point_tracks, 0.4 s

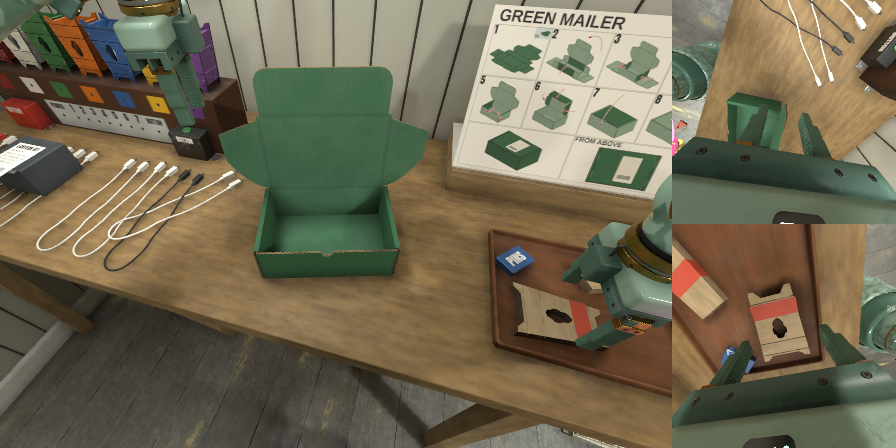R 350 119 420, -1 65 76, -29 72 -63, 94. L -217 -174 438, 1 66 75, -3 -75 66, 44. Base. Head 0 49. Camera 466, 0 -66 -75
0: (647.6, 258.7, 0.329)
1: (571.0, 272.9, 0.455)
2: (589.4, 344.8, 0.384)
10: (151.2, 9.4, 0.347)
11: (195.5, 96.5, 0.459)
12: (182.8, 117.3, 0.417)
base: (0.000, 0.000, 0.000)
head: (-0.002, 0.851)

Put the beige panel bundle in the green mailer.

0: (628.6, 267.9, 0.350)
1: (560.5, 279.1, 0.477)
2: (576.1, 348.3, 0.405)
10: (151.3, 9.6, 0.348)
11: (195.6, 96.6, 0.459)
12: (182.9, 117.4, 0.417)
